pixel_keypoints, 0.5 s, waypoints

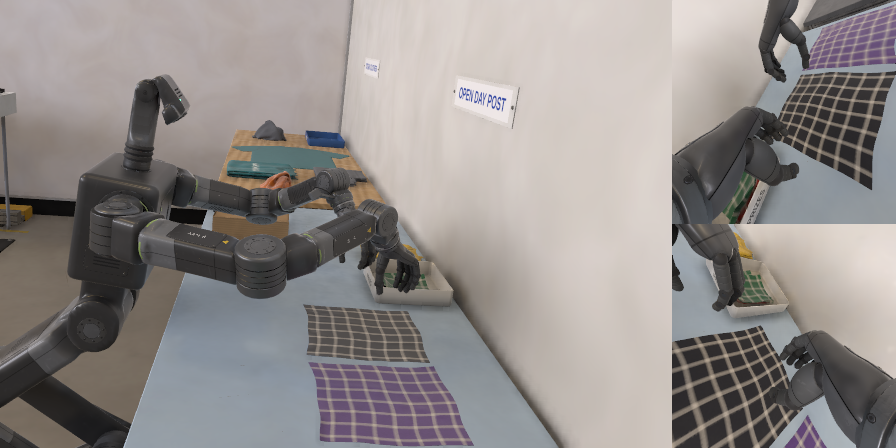R 127 150 1474, -14 93 33, 74 -12 66, 46, tips 15 16 124, 21 78 125, 4 77 125, -13 78 122, -28 80 109. L 43 98 1632, -13 97 21, -81 -23 55, 46, tips 15 -16 124, 21 -77 125, 4 -78 126, -13 -78 122, -28 -79 109. Base. Camera 674, 10 -96 -28

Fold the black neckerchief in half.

R558533512546610500554595515t500500500i500500500m500500500r500500500l500500500 L493530439483590455492607434t500500500i500500500m500500500r500500500l500501500
